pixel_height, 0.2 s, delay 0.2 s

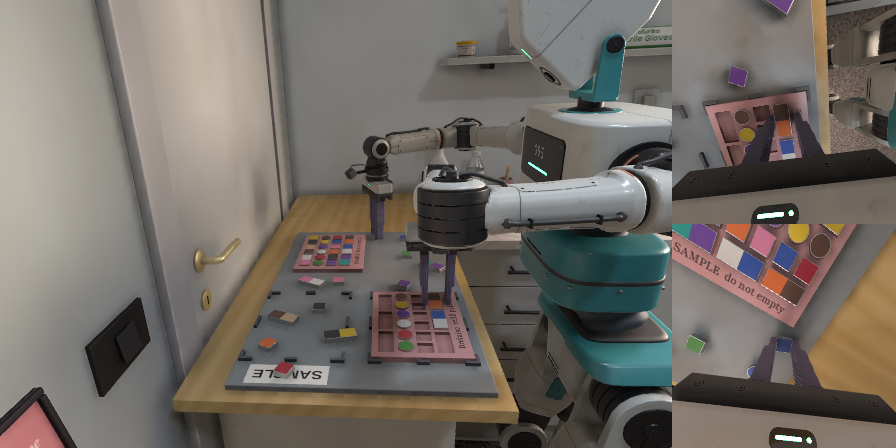R 104 479 1223, 0 100 0, -28 0 96, 27. L 193 474 811, 0 100 0, 100 0 -10, 37. Base. Camera 509, -2 34 94, 100 5 0

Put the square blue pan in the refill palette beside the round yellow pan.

R377227049500501500496 L431290052500497500501 B500500500
